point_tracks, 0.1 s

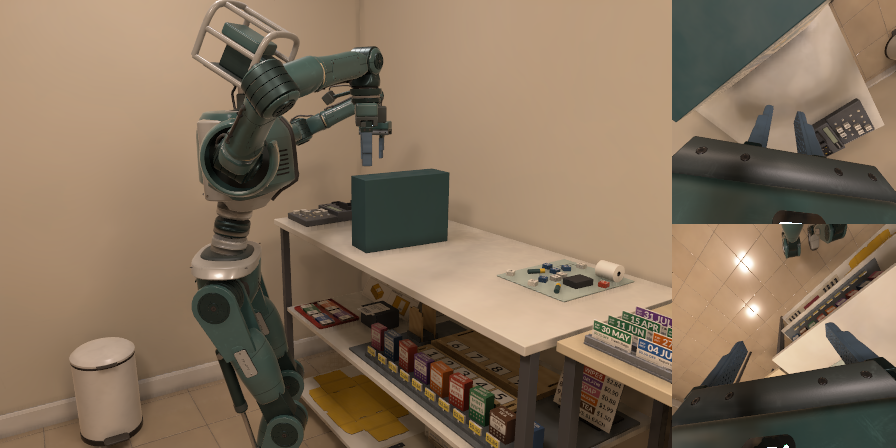R 68 -151 1273, 2 97 24, 2 -24 97, 110. L 143 -252 2042, 2 97 25, -92 -8 39, 31. Base. Camera 562, -2 -97 -24
0: (364.9, 102.0, 1.243)
1: (366.2, 160.1, 1.209)
2: (364.2, 152.7, 1.336)
10: (374.3, 120.3, 2.012)
11: (367.9, 153.5, 2.052)
12: (381.1, 154.0, 2.032)
base: (0.000, 0.000, 0.000)

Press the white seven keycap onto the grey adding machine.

0: (364.8, 102.0, 1.243)
1: (366.2, 160.1, 1.210)
2: (364.1, 152.6, 1.336)
10: (374.0, 120.3, 2.012)
11: (367.7, 153.5, 2.052)
12: (380.9, 153.9, 2.032)
